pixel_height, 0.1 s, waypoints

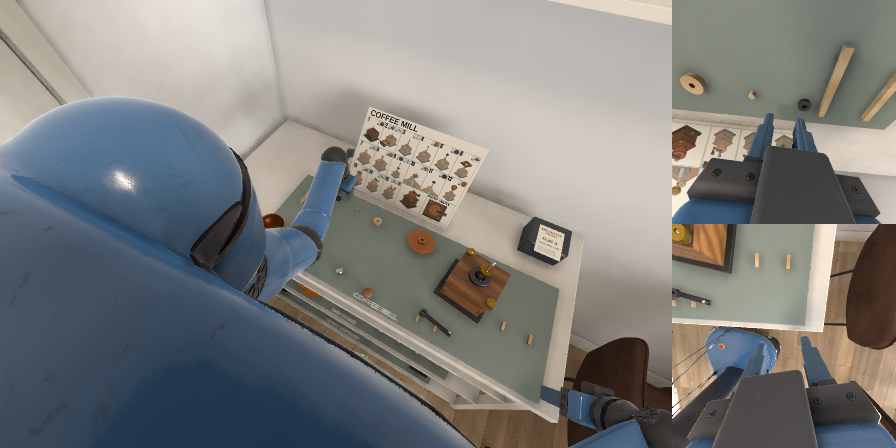R 476 708 17, 7 97 25, 96 0 -29, 47. L 35 810 659, 18 96 23, -80 1 60, 30. Base. Camera 882, 0 84 54, 100 0 0

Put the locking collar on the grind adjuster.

R560398174 L338189062503489499500 B500500500
